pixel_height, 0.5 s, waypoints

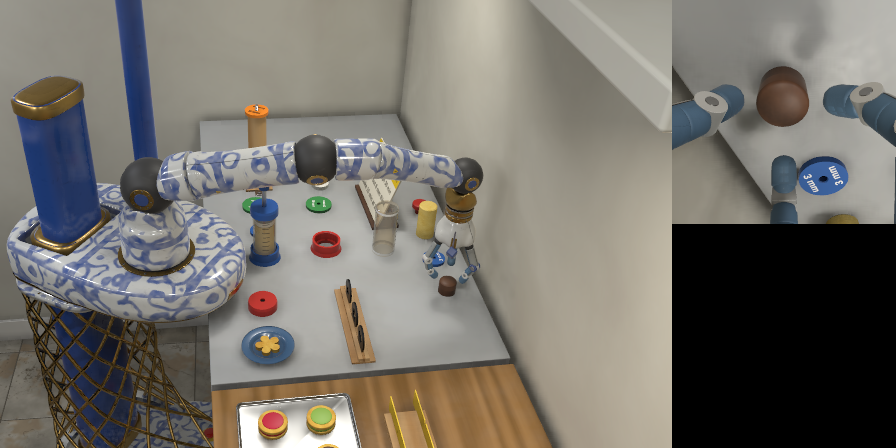R 305 1103 1364, 0 100 0, -73 0 69, 55, tips 0 -36 147, 31 18 146, -31 18 146. Base. Camera 1165, 3 59 81, 100 -4 0

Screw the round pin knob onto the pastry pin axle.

R448277037501500500489t500504499i495497499m505497499 B500500500
